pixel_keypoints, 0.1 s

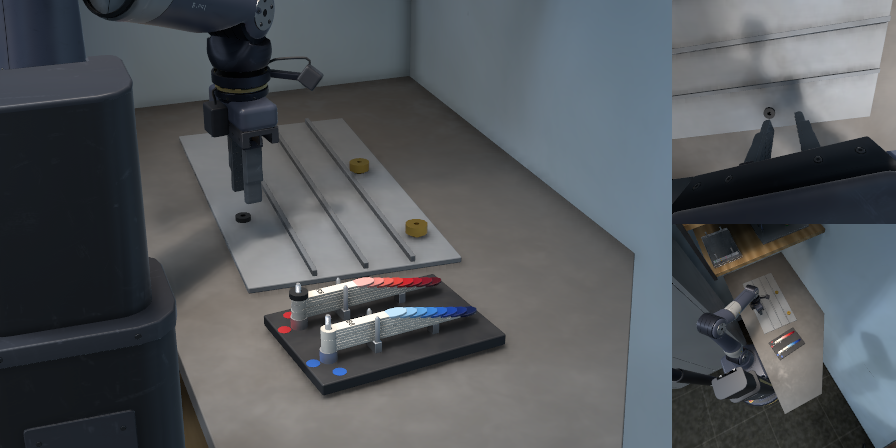R -111 -46 1386, 1 90 43, 43 38 -82, 33. Base. Camera 1402, -1 -90 -43

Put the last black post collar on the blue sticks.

R403308517400431517415455518 B500500500
